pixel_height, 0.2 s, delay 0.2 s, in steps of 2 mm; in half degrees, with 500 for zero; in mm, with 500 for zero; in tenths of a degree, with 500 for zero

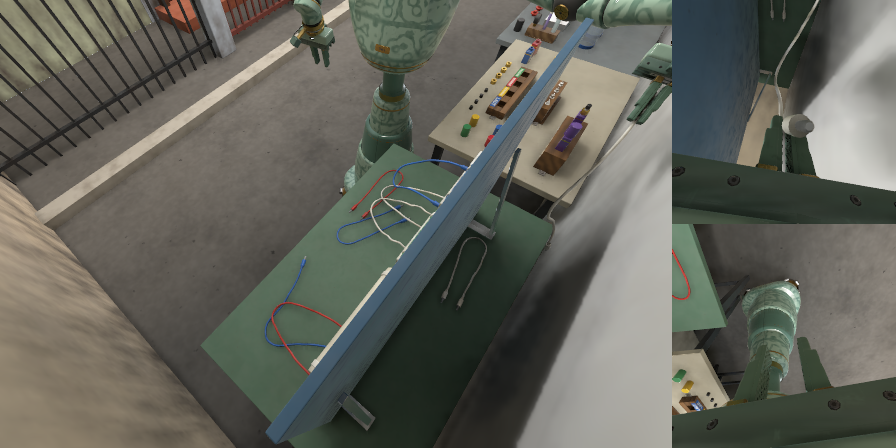R -88 663 1067, 9 99 14, -85 0 53, 30. L 586 471 511, -47 69 -55, 76 0 -65, 5. Base. Camera 1859, -5 86 51, 100 6 0

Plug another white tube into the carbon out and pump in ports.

R321060598 L638115694500500500495 B500500500
